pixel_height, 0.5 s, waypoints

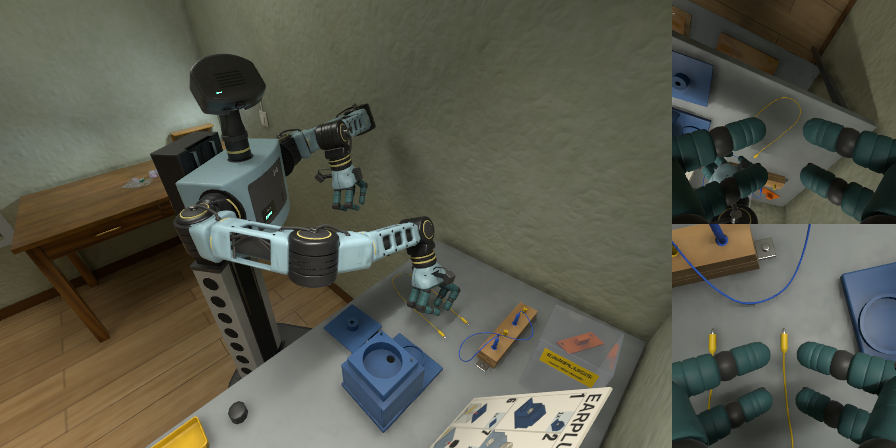R 209 634 517, 22 88 -43, -89 0 -46, 15, tips 19 -16 109, 19 16 109, -19 16 109, -19 -16 109. L 18 457 756, 22 97 -10, 42 0 91, 22, tips 19 19 109, 19 -19 109, -19 -19 109, -19 19 109. Base. Camera 697, -4 55 83, 100 8 0

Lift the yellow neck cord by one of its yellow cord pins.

R448339010500500500501i500500500m500500500r500501500 L354209240500500500499t500500500i500500500m500500500r500500500 B500500500
